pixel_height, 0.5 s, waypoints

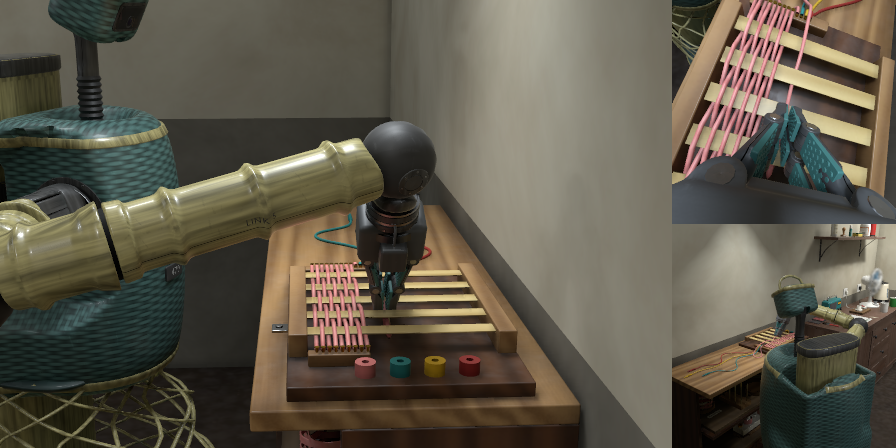R 63 373 1051, -3 86 51, 100 0 6, 4. Base. Camera 432, 0 26 97, 100 0 0

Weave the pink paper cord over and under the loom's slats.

R383291059500500500512 B500500500
